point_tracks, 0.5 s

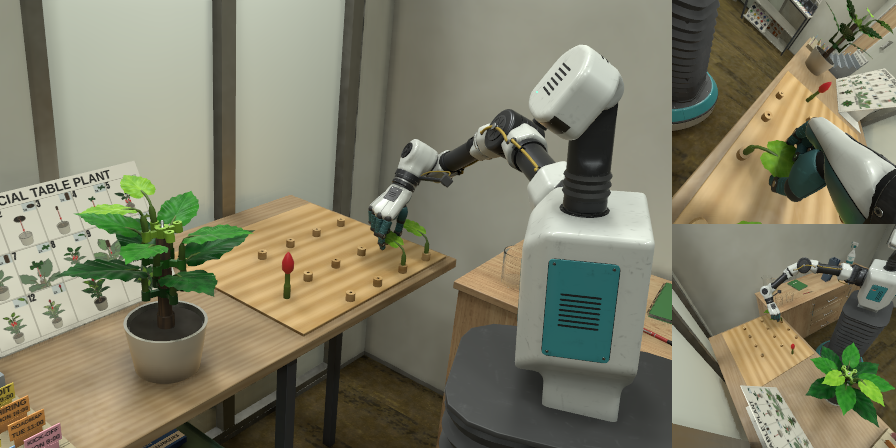R 129 45 1797, -8 90 42, -65 27 -71, 21, tips 15 20 124, 15 69 125, 7 43 72, -10 41 64, -21 39 58. Base. Camera 823, 6 -91 -40
0: (393.0, 196.4, 1.746)
1: (392.4, 239.0, 1.811)
2: (382.3, 243.8, 1.782)
3: (0.015, 0.020, 0.124)
4: (0.015, 0.069, 0.125)
5: (0.007, 0.043, 0.072)
6: (-0.010, 0.041, 0.064)
7: (-0.021, 0.039, 0.058)
base: (0.000, 0.000, 0.000)

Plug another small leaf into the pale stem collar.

0: (393.4, 192.6, 1.743)
1: (390.9, 236.3, 1.802)
2: (384.7, 239.2, 1.784)
3: (0.016, 0.027, 0.124)
4: (0.016, 0.063, 0.123)
5: (0.007, 0.043, 0.068)
6: (-0.010, 0.041, 0.059)
7: (-0.021, 0.040, 0.054)
